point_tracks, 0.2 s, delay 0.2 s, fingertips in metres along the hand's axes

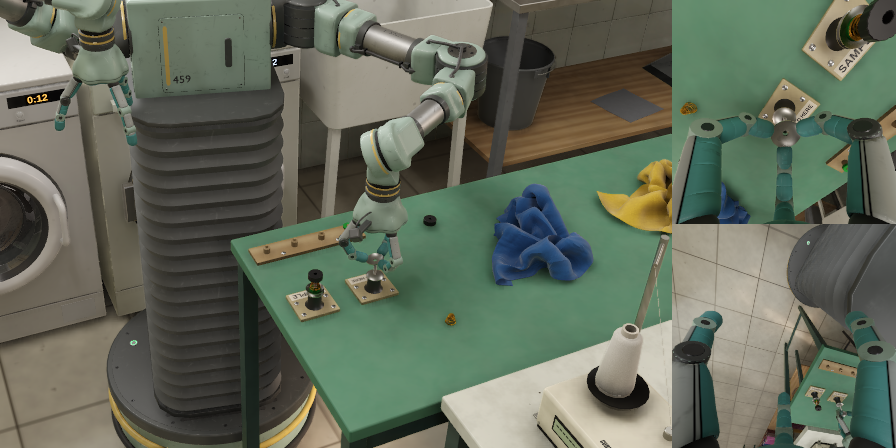R -415 -188 1695, -4 81 59, 97 -10 21, 142, tips 0 -82 147, 71 41 147, -71 41 147. L 73 68 1697, -4 81 59, -100 -4 -2, 26, tips 0 23 131, 18 -10 131, -17 -9 131. Camera 1118, 4 -81 -59
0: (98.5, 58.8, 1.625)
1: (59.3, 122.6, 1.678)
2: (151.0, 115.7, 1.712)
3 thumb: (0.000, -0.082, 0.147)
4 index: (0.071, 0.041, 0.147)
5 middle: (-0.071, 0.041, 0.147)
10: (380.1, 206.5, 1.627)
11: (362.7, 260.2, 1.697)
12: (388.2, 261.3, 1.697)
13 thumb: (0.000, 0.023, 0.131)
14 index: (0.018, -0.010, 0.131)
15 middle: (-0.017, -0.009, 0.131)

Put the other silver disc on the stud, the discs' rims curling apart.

0: (98.6, 58.8, 1.625)
1: (59.3, 122.6, 1.678)
2: (151.0, 115.7, 1.712)
10: (379.7, 211.8, 1.633)
11: (366.6, 265.3, 1.703)
12: (383.6, 265.9, 1.704)
13 thumb: (0.000, 0.022, 0.131)
14 index: (0.014, -0.008, 0.129)
15 middle: (-0.014, -0.009, 0.129)
